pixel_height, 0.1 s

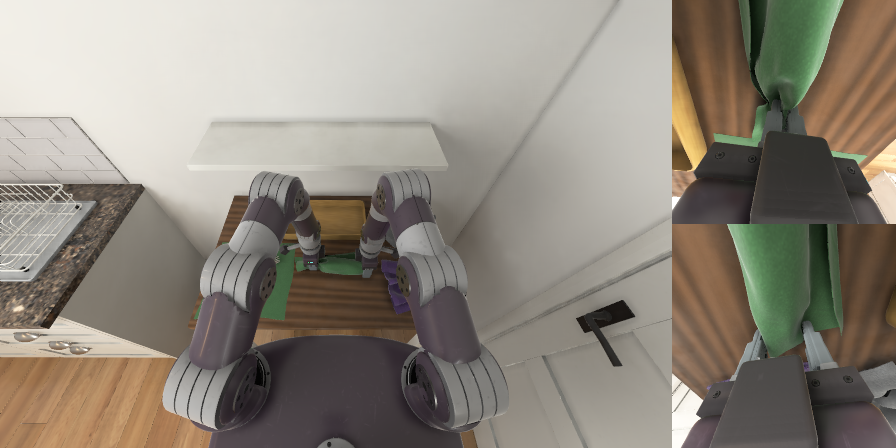R 112 824 434, 0 100 2, -1 -2 100, 52. L -84 814 439, 0 100 -1, 0 -1 -100, 11. Base. Head 0 52. Camera 836, 0 79 61, 100 0 0

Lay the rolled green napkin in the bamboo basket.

R365267012500500500498 L312264022500500500498
